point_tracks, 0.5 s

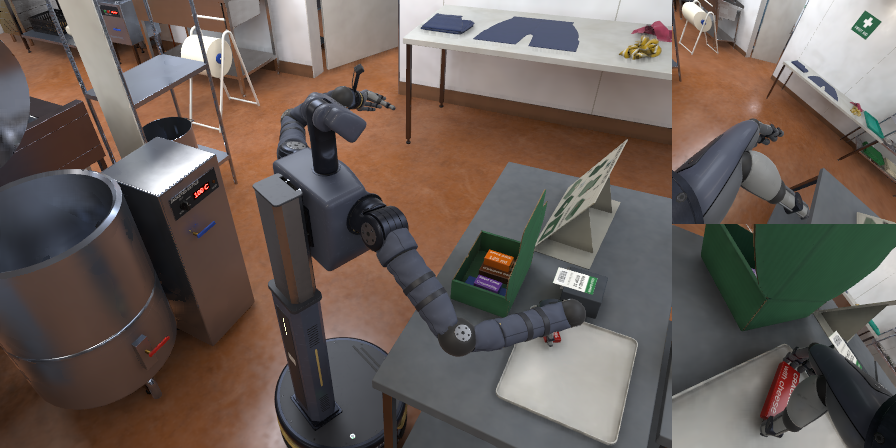R 620 305 1547, 16 74 65, 5 -66 75, 90, tips 16 -6 124, 21 99 125, 4 98 126, -13 97 121, -27 96 107. L 182 -428 1858, 91 22 34, 21 44 -87, 96, tips 15 12 123, 21 -106 124, 4 -106 125, -13 -107 122, -28 -104 102. Base. Camera 2104, -8 -77 -63
0: (549.4, 300.0, 1.469)
1: (549.8, 341.8, 1.506)
2: (540.4, 311.7, 1.588)
3: (0.016, -0.006, 0.124)
4: (0.021, 0.099, 0.125)
5: (0.004, 0.098, 0.126)
6: (-0.013, 0.097, 0.121)
7: (-0.027, 0.096, 0.107)
10: (355.7, 92.1, 1.818)
11: (391.2, 106.6, 1.808)
12: (381.4, 98.6, 1.909)
13: (0.015, 0.012, 0.123)
14: (0.021, -0.106, 0.124)
15: (0.004, -0.106, 0.125)
16: (-0.013, -0.107, 0.122)
17: (-0.028, -0.104, 0.102)
base: (0.000, 0.000, 0.000)

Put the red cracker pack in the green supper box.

0: (549.5, 299.9, 1.469)
1: (549.0, 338.9, 1.513)
2: (541.2, 314.1, 1.581)
3: (0.015, 0.014, 0.126)
4: (0.021, 0.089, 0.126)
5: (0.004, 0.094, 0.125)
6: (-0.012, 0.094, 0.122)
7: (-0.028, 0.095, 0.107)
10: (355.7, 92.1, 1.818)
11: (391.1, 106.6, 1.808)
12: (381.4, 98.6, 1.909)
